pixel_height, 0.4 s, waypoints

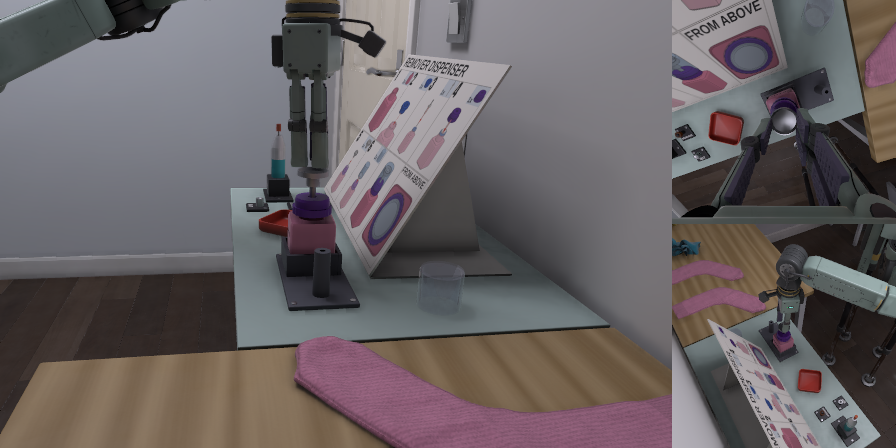R -22 130 686, 4 100 -1, -19 0 -98, 31. Camera 293, 1 31 95, 100 -4 0

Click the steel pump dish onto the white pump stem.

R313155155501500504493
